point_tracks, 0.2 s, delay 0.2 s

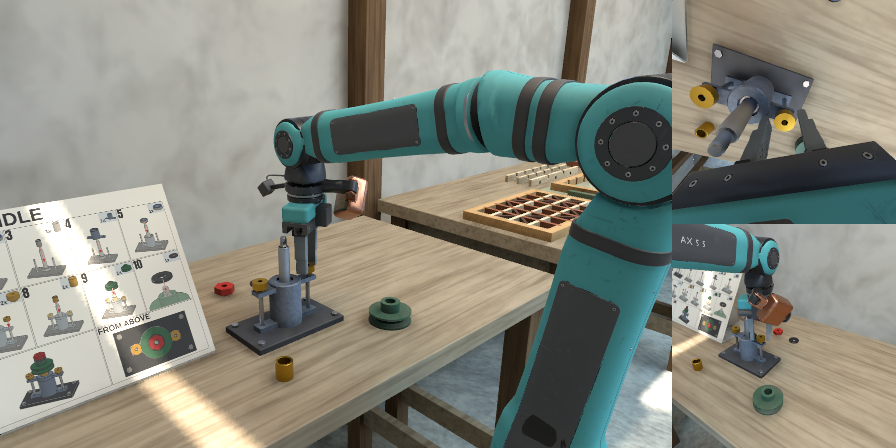R -54 71 1010, 1 95 30, 29 -29 91, 37. Base. Camera 489, 0 -95 -31
0: (304.2, 198.8, 0.973)
1: (300.2, 267.5, 0.984)
2: (310.8, 256.4, 1.036)
base: (0.000, 0.000, 0.000)

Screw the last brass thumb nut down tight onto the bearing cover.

0: (305.1, 199.1, 0.974)
1: (314.6, 266.9, 0.988)
2: (298.0, 257.4, 1.033)
